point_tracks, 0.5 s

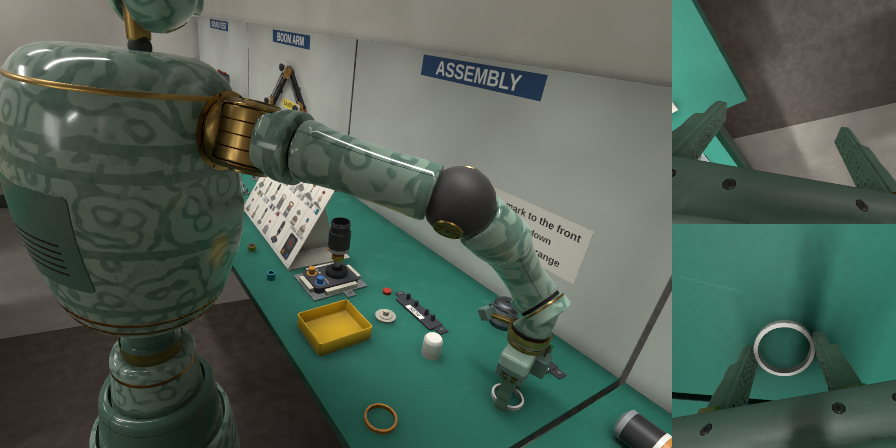R 324 319 799, -8 90 44, 65 -29 71, 57. L -521 -188 1306, -8 89 44, -99 -12 6, 110. Base. Camera 623, 8 -90 -44
0: (524.6, 342.9, 0.746)
1: (499.6, 404.0, 0.772)
2: (514.2, 380.8, 0.826)
10: (162.2, 123.2, 1.253)
11: (145.6, 159.8, 1.310)
12: (186.5, 164.4, 1.302)
base: (0.000, 0.000, 0.000)

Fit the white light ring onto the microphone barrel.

0: (526.4, 331.7, 0.737)
1: (501.9, 393.1, 0.765)
2: (515.3, 371.4, 0.816)
10: (162.2, 123.3, 1.254)
11: (145.6, 159.8, 1.310)
12: (186.5, 164.4, 1.303)
